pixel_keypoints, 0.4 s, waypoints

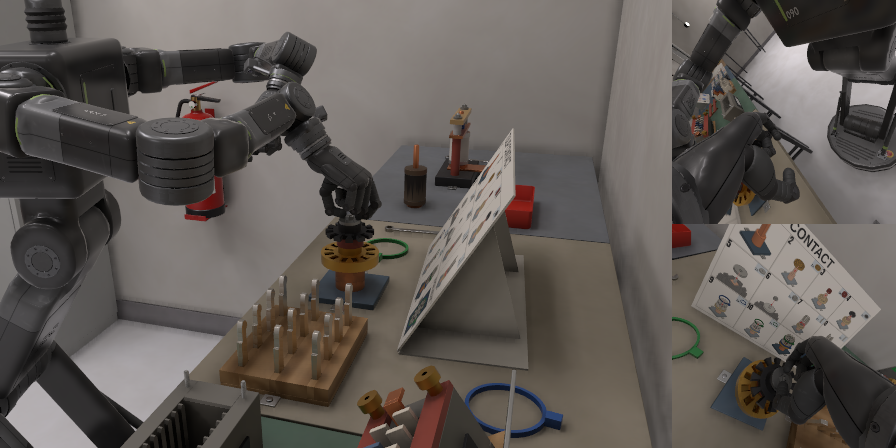R 26 -4 1116, 1 94 35, 95 11 -31, 6, tips 17 32 106, 18 61 108, 6 44 65, -10 41 58, -22 39 53. L -150 -127 1263, 1 93 36, 55 -30 78, 29, tips 16 -16 107, 16 -78 108, 6 -43 74, -10 -40 66, -21 -39 59. Base. Camera 1430, -1 -93 -36

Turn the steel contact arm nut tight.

R514396499509497491519494507t500501500i500501500m500500501r500500500l500500500 L420313500433399501415408497t500500500i500500500m500500499r500500500l500500500 B501500500
